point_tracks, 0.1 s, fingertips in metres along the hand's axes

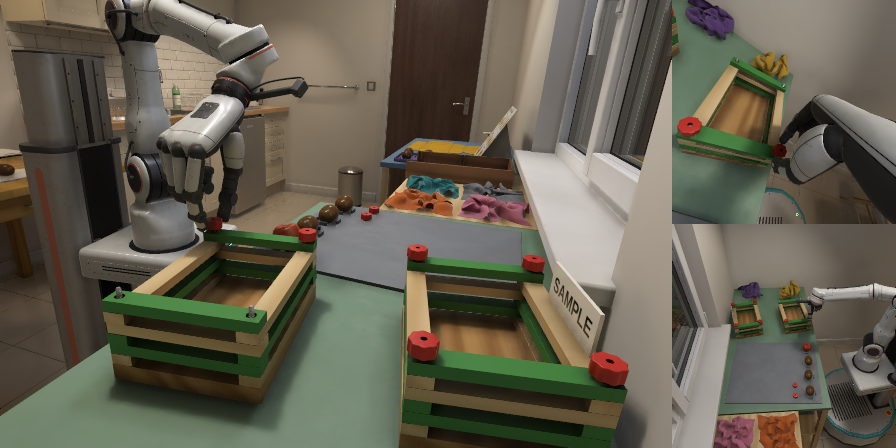R -201 -14 681, -4 95 32, -45 27 -85, 14, tips 20 43 176, 23 94 178, 9 63 99, -14 59 88, -31 58 79. Base. Camera 347, 4 -95 -32
0: (208.0, 140.4, 0.643)
1: (219.7, 211.7, 0.696)
2: (205.0, 217.0, 0.666)
3 thumb: (0.020, 0.043, 0.176)
4 index: (0.023, 0.094, 0.178)
5 middle: (0.009, 0.063, 0.099)
6 ring: (-0.014, 0.059, 0.088)
7 little: (-0.031, 0.058, 0.079)
base: (0.000, 0.000, 0.000)

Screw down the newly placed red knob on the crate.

0: (207.8, 140.4, 0.643)
1: (218.3, 212.2, 0.693)
2: (206.3, 216.5, 0.669)
3 thumb: (0.003, 0.049, 0.176)
4 index: (0.038, 0.088, 0.178)
5 middle: (0.009, 0.063, 0.098)
6 ring: (-0.014, 0.059, 0.089)
7 little: (-0.030, 0.058, 0.078)
